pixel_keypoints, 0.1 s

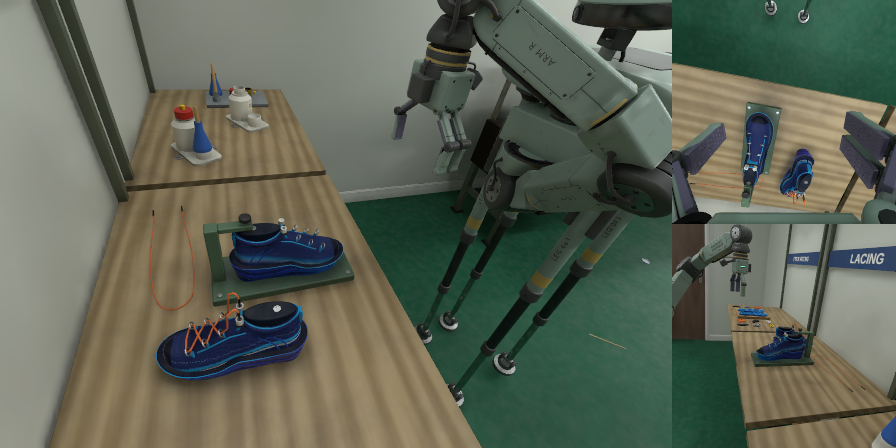R 148 -125 581, -10 76 64, 48 60 -64, 120. Base. Camera 577, 10 -77 -64

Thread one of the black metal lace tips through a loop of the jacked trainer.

R601291499557369502610425496 B545467501
